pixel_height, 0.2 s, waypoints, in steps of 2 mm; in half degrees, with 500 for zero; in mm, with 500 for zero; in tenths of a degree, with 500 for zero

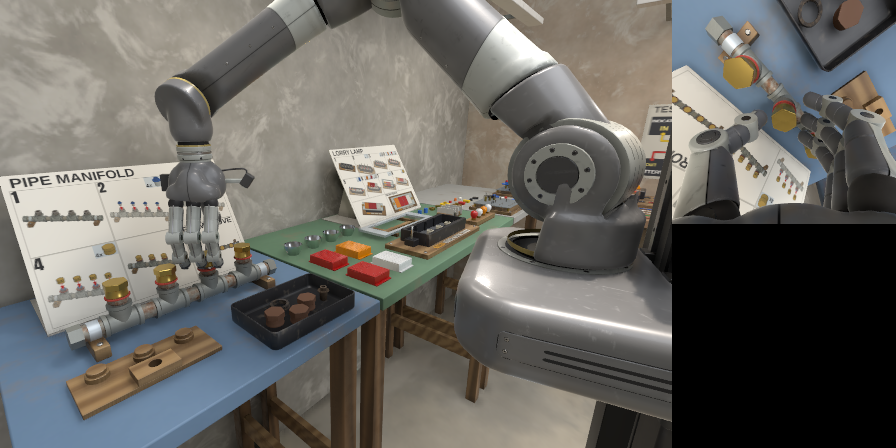R -257 234 639, 0 100 0, 6 0 -100, 45, tips 0 -35 176, 30 33 178, 0 33 178, -30 33 178. Base. Camera 1199, 0 27 96, 100 1 0

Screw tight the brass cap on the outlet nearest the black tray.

R205250482500452500485t500506500i500492500m500492500r500495500 B500500500
